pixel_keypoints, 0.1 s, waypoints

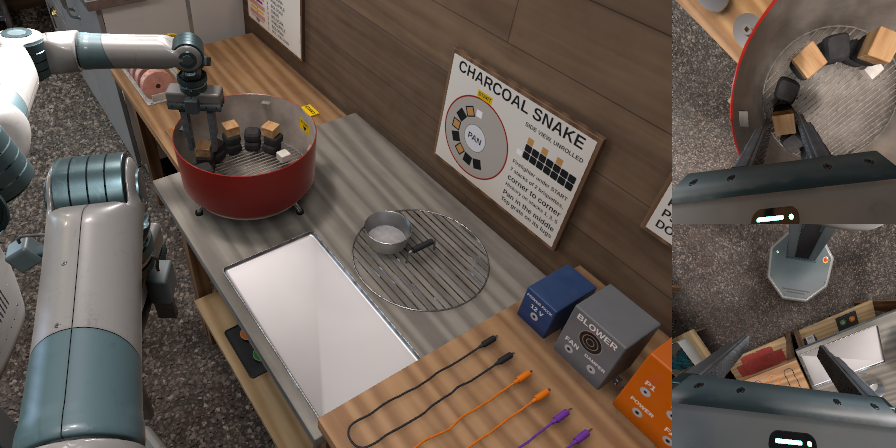R -219 160 675, -3 72 70, -1 -70 72, 128. L -343 -204 1445, -3 72 70, 100 5 -1, 48. Base. Camera 1034, 3 -72 -70

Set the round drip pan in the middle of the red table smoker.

R297601500304780500332622500 L361322500380382500354380500 B500500500
